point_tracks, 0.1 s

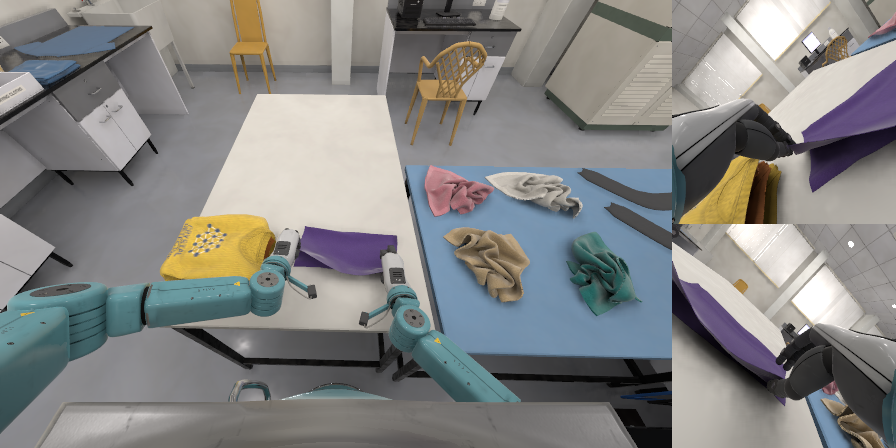R 135 113 692, 2 6 100, 2 -100 6, 26, tips 15 26 125, 21 67 126, 4 68 125. L -112 64 695, 3 17 99, -4 99 -17, 0, tips 12 -46 124, 21 -47 125, 3 -49 124. Base. Head 0 52. Camera 1447, 0 -62 -79
0: (392.6, 269.1, 0.573)
1: (383.5, 272.1, 0.691)
2: (383.7, 255.2, 0.694)
3: (0.015, 0.026, 0.125)
4: (0.021, 0.067, 0.126)
5: (0.004, 0.068, 0.125)
10: (285.3, 242.0, 0.577)
11: (294.6, 249.6, 0.693)
12: (295.1, 242.4, 0.697)
13: (0.012, -0.046, 0.124)
14: (0.021, -0.047, 0.125)
15: (0.003, -0.049, 0.124)
base: (0.000, 0.000, 0.000)
head: (0.000, 0.906)

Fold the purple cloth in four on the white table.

0: (392.7, 269.4, 0.572)
1: (383.7, 270.5, 0.691)
2: (383.9, 257.2, 0.693)
3: (0.015, 0.031, 0.125)
4: (0.021, 0.061, 0.126)
5: (0.004, 0.063, 0.125)
10: (285.3, 242.0, 0.577)
11: (294.6, 249.7, 0.693)
12: (295.1, 242.3, 0.697)
13: (0.020, -0.079, 0.105)
14: (0.018, -0.025, 0.113)
15: (0.005, -0.039, 0.119)
head: (-0.002, 0.906)
